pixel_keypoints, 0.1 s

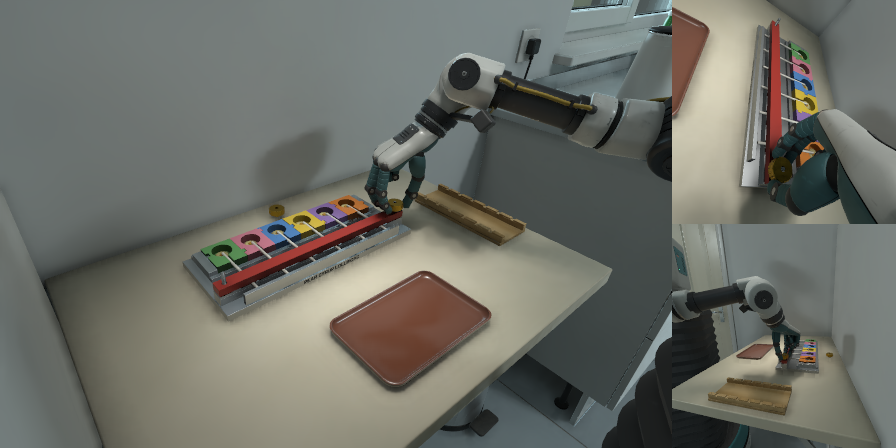R 104 -37 758, -1 85 53, -96 13 -24, 23, tips 14 26 124, 24 64 125, 6 66 126, -10 40 61, -21 40 56. Base. Camera 425, 2 -85 -53

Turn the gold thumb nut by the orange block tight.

R565370501566468492550466510t502505499i499496499m500496499r500501499l500500499 B500500500
